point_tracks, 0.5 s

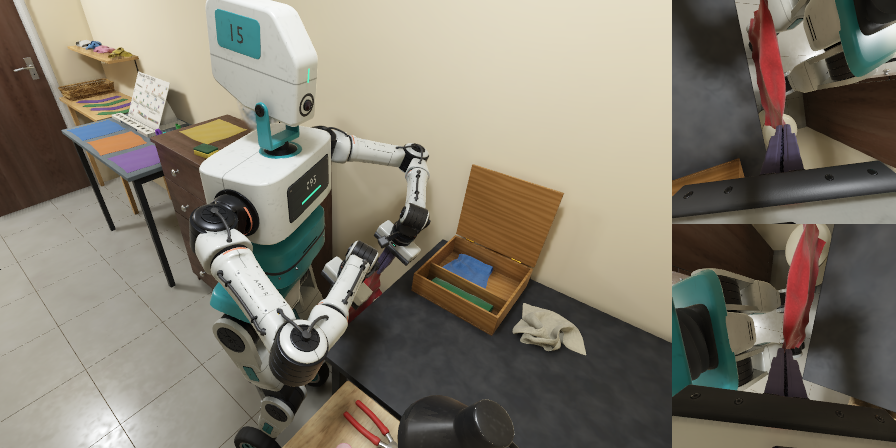R -14 234 1057, -28 61 74, 69 67 -29, 2. L 137 140 1190, -27 61 74, -68 -66 30, 2. Base. Camera 883, 0 -82 -58
0: (342.8, 285.7, 0.969)
1: (327.3, 304.1, 1.060)
2: (332.6, 309.8, 1.054)
10: (393.2, 245.7, 1.101)
11: (376.0, 265.1, 1.193)
12: (381.1, 269.9, 1.187)
base: (0.000, 0.000, 0.000)

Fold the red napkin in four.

0: (342.9, 285.7, 0.968)
1: (327.5, 304.3, 1.059)
2: (332.5, 309.6, 1.054)
10: (393.3, 245.7, 1.101)
11: (376.3, 265.2, 1.193)
12: (380.9, 269.7, 1.187)
